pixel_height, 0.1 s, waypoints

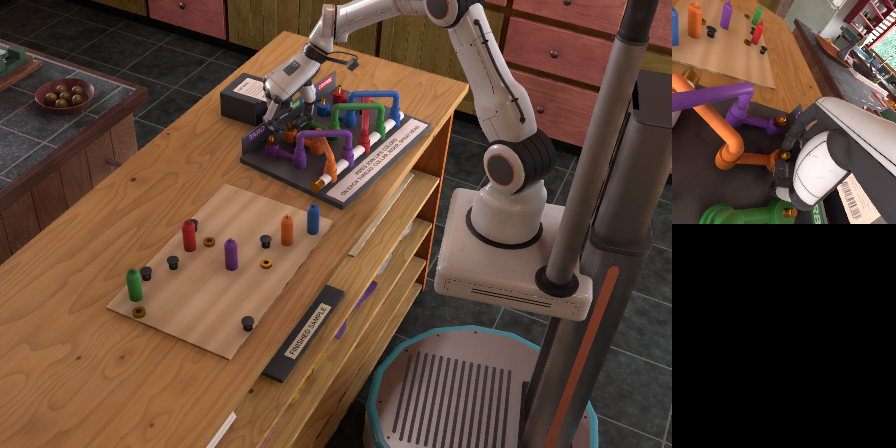R -65 1189 1731, -1 100 -3, -85 -2 -52, 9, tips 25 45 155, 26 86 157, 9 64 89, -15 61 79, -31 59 72. Base. Camera 1234, 3 65 76, 100 -5 0

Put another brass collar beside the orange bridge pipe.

R288126054501500501503t500499500i500501500m500500500r500500500l501500500 B500500500
